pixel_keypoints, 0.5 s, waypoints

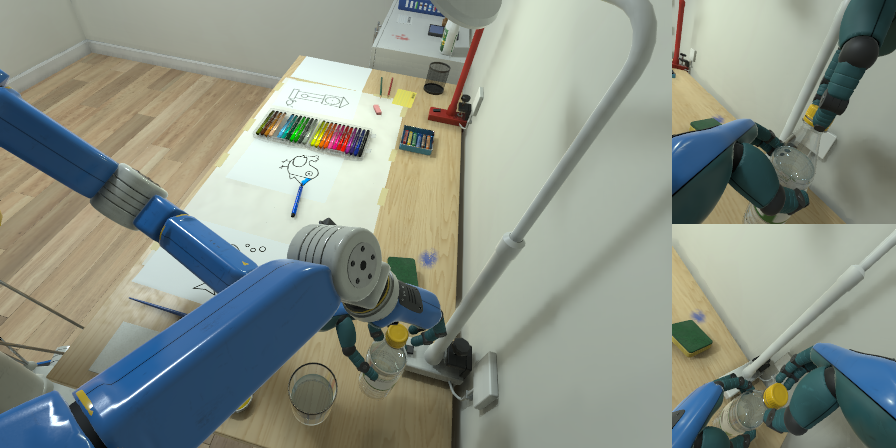R 88 157 514, -7 67 74, 100 2 8, 38, tips 15 20 124, 24 73 125, 6 73 125. L 81 218 587, 59 80 -9, -73 48 -49, 53, tips 16 -13 124, 21 -80 125, 4 -81 125. Camera 1435, 7 -67 -74

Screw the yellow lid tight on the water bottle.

R580594502542660502578660502t500503500i500498500m500497500 L505607500536715506559680494t504464491i500522495m500513497
